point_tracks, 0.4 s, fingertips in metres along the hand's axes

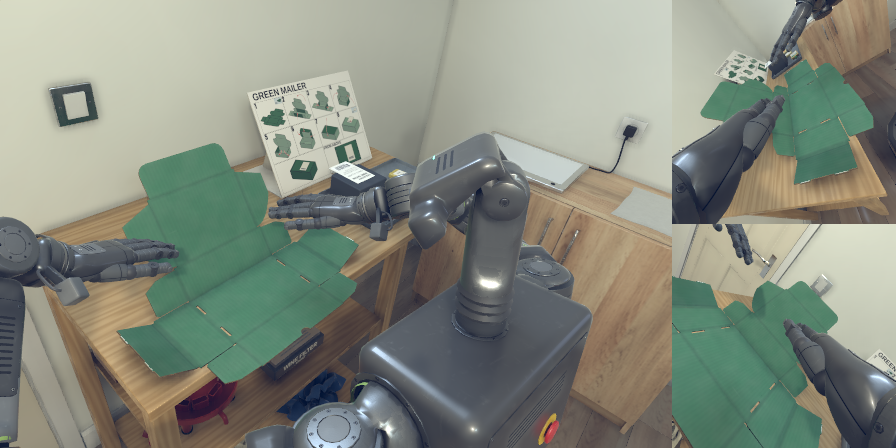R -48 39 899, -41 68 61, -87 -50 -3, 28, tips 56 104 74, 27 143 97, 4 150 106, -18 145 97, -40 123 86. L -327 119 696, -1 73 68, -50 59 -63, 30, tips 56 -104 74, 26 -143 97, 5 -154 102, -18 -145 97, -40 -123 86. Base. Camera 1531, 9 -82 -56
0: (335.6, 200.2, 0.826)
1: (321.6, 247.9, 0.900)
2: (301.1, 236.3, 0.899)
3 thumb: (0.056, 0.104, 0.074)
4 index: (0.027, 0.143, 0.097)
5 middle: (0.004, 0.150, 0.106)
6 ring: (-0.018, 0.145, 0.097)
7 little: (-0.040, 0.123, 0.086)
10: (99.5, 245.7, 0.614)
11: (113.9, 310.2, 0.680)
12: (139.2, 288.2, 0.712)
13 thumb: (0.056, -0.104, 0.074)
14 index: (0.026, -0.143, 0.097)
15 middle: (0.005, -0.154, 0.102)
16 ring: (-0.018, -0.145, 0.097)
17 little: (-0.040, -0.123, 0.086)
base: (0.000, 0.000, 0.000)

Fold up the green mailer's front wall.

0: (337.0, 200.4, 0.824)
1: (322.7, 248.1, 0.899)
2: (302.2, 236.4, 0.897)
5 middle: (0.004, 0.153, 0.102)
6 ring: (-0.018, 0.145, 0.098)
10: (100.7, 245.7, 0.612)
11: (114.8, 310.4, 0.678)
12: (140.2, 288.3, 0.710)
17 little: (-0.040, -0.122, 0.086)
base: (-0.036, -0.020, 0.106)
